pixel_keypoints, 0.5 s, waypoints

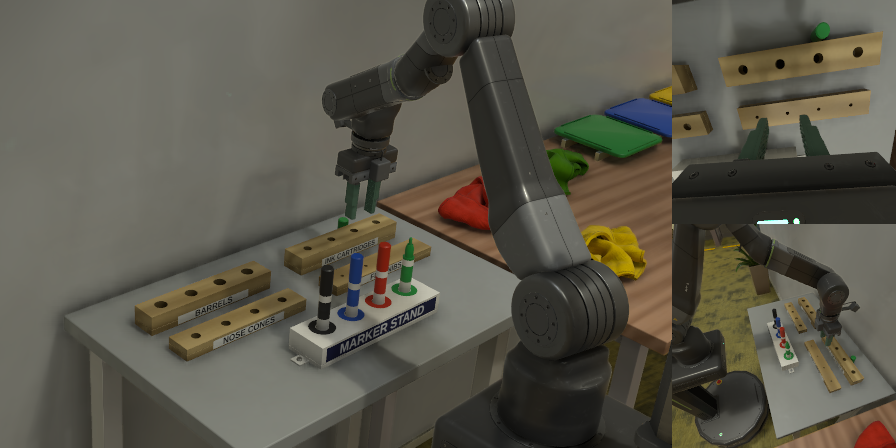R 45 -28 1931, -11 88 47, 75 -24 62, 38. Base. Camera 960, 8 -89 -44

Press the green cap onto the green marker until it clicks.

R511388575496477571516466571 B500500500
